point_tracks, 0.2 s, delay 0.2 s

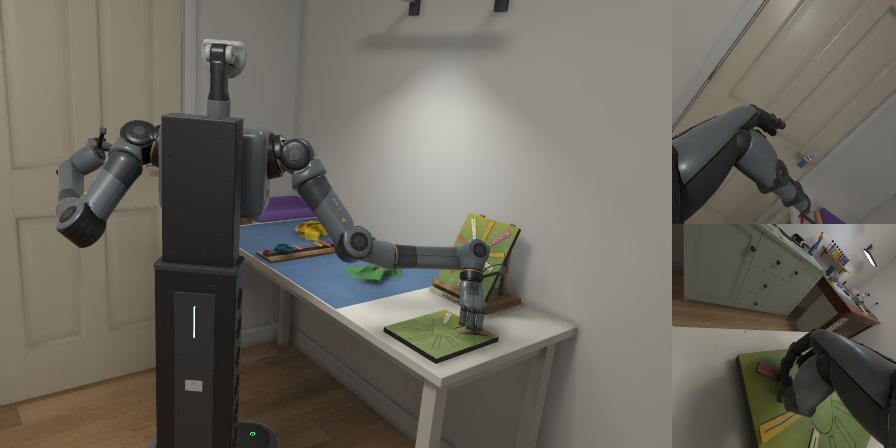R 377 298 1523, -8 96 26, -17 25 -95, 0, tips 17 40 107, 24 50 108, 6 44 68, -13 41 60. L -747 -258 1854, 41 -9 91, 88 29 -37, 96, tips 17 13 122, 29 -106 123, 6 -107 125, -18 -107 121. Camera 683, 8 -96 -27
0: (477.3, 290.2, 1.491)
1: (470.9, 329.0, 1.533)
2: (471.3, 332.1, 1.513)
3: (0.017, 0.040, 0.107)
4: (0.024, 0.050, 0.108)
5: (0.006, 0.044, 0.068)
6: (-0.013, 0.041, 0.060)
10: (84.0, 145.3, 1.746)
11: (126.2, 150.5, 1.833)
12: (101.0, 142.5, 1.876)
13: (0.017, 0.013, 0.122)
14: (0.029, -0.106, 0.123)
15: (0.006, -0.107, 0.125)
16: (-0.018, -0.107, 0.121)

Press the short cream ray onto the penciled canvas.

0: (467.1, 271.4, 1.530)
1: (464.2, 309.2, 1.575)
2: (465.9, 313.8, 1.545)
3: (0.017, 0.027, 0.108)
4: (0.026, 0.066, 0.109)
5: (0.006, 0.044, 0.075)
6: (-0.013, 0.041, 0.066)
10: (83.7, 145.4, 1.746)
11: (125.9, 150.6, 1.833)
12: (100.7, 142.6, 1.876)
